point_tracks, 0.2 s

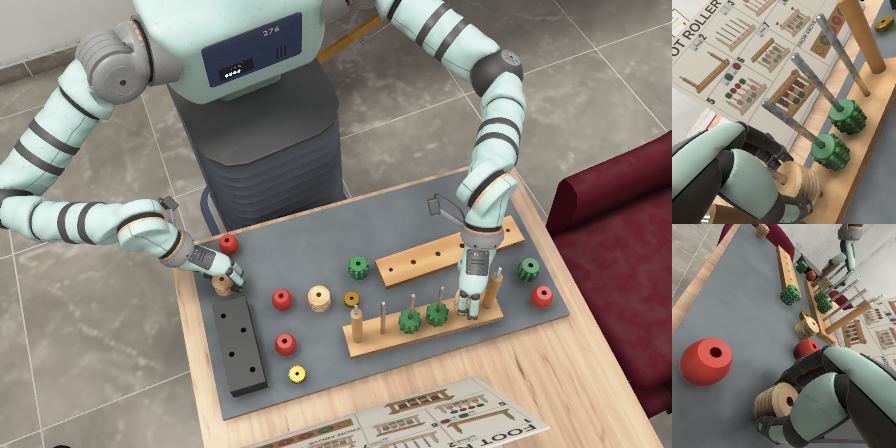R -203 101 1165, 5 51 86, 96 20 -18, 30, tips 13 19 104, 18 61 105, 3 62 105. L 214 122 1070, 6 52 85, 11 -85 51, 35, tips 12 -15 104, 18 -62 105, 3 -63 106. Camera 1077, -5 -50 -86
0: (207.5, 247.5, 1.062)
1: (209.5, 276.0, 1.170)
2: (235.4, 282.1, 1.160)
3: (0.013, 0.019, 0.104)
4: (0.018, 0.061, 0.105)
5: (0.003, 0.062, 0.105)
10: (473.1, 262.5, 0.968)
11: (464.3, 281.6, 1.084)
12: (464.2, 311.8, 1.056)
13: (0.012, -0.015, 0.104)
14: (0.018, -0.062, 0.105)
15: (0.003, -0.063, 0.106)

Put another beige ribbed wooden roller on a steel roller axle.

0: (207.6, 247.4, 1.062)
1: (213.4, 276.9, 1.168)
2: (231.6, 281.1, 1.162)
3: (0.013, 0.026, 0.103)
4: (0.018, 0.057, 0.105)
5: (0.003, 0.058, 0.104)
10: (473.4, 262.0, 0.967)
11: (464.6, 278.6, 1.086)
12: (464.4, 314.2, 1.052)
13: (0.012, -0.010, 0.104)
14: (0.018, -0.068, 0.105)
15: (0.003, -0.069, 0.106)
